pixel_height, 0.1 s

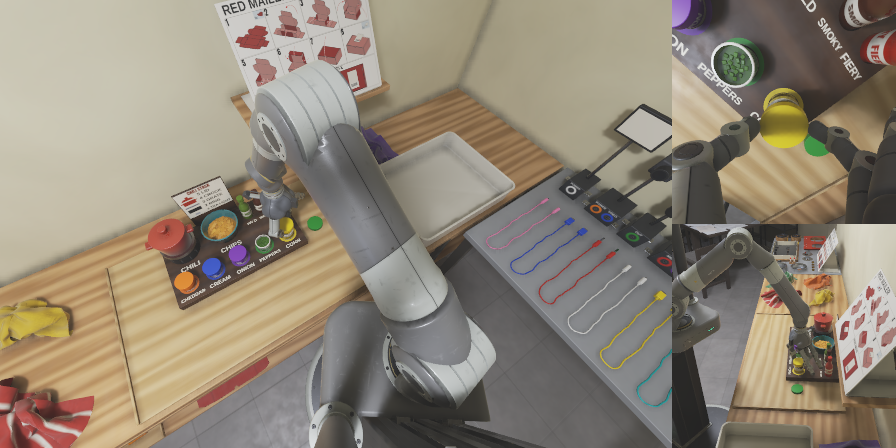R -177 809 480, 0 100 0, 22 0 97, 55, tips 0 -40 176, 30 118 163, 0 38 178, -30 119 162. Base. Camera 921, 0 86 51, 100 0 0

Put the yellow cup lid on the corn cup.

R283223103500500500486t500502499i500501499m500497499r500501500 B500500500
